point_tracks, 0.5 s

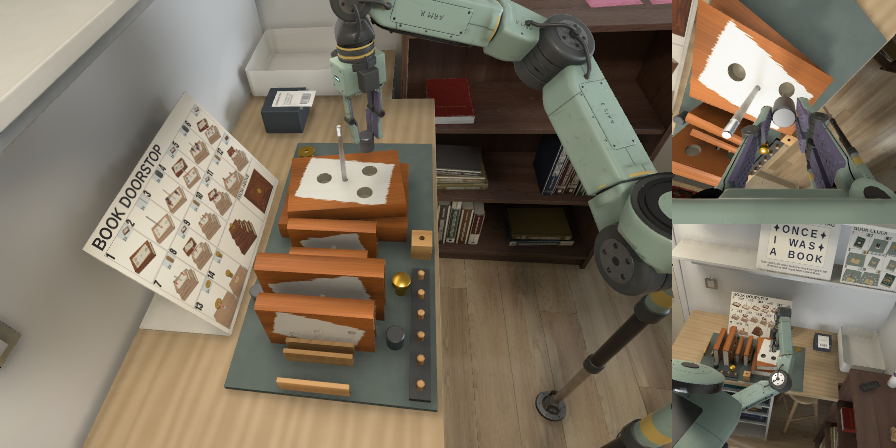R 56 -185 805, 14 70 70, 88 -41 23, 31. Base. Camera 1570, -10 -65 -76
0: (357.2, 69.9, 0.722)
1: (352.3, 133.4, 0.799)
2: (374.8, 124.2, 0.811)
base: (0.000, 0.000, 0.000)

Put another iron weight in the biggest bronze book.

0: (360.9, 93.2, 0.760)
1: (362.1, 149.0, 0.841)
2: (371.0, 145.3, 0.846)
